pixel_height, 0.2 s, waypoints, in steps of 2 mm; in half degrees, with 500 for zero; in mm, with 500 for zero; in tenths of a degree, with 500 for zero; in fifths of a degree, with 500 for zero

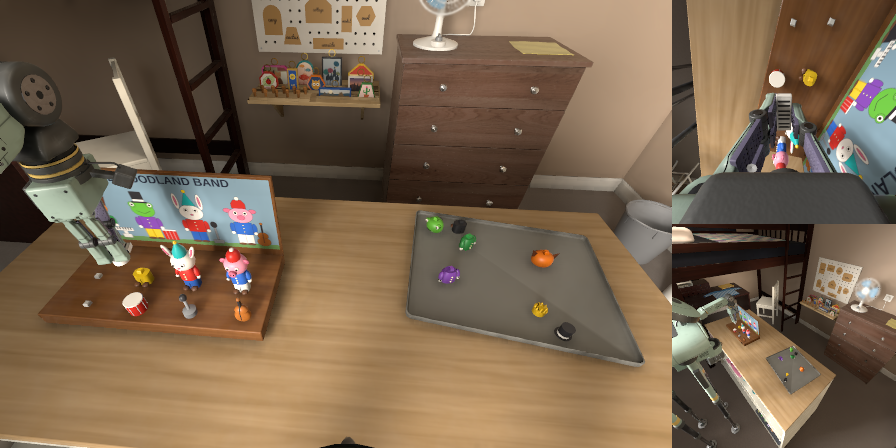R -364 380 366, 1 100 0, -21 1 98, 17. Base. Head 5 42. Camera 1352, 0 67 74, 100 0 0

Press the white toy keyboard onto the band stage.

R087268461500518502492 B500500500 E500500
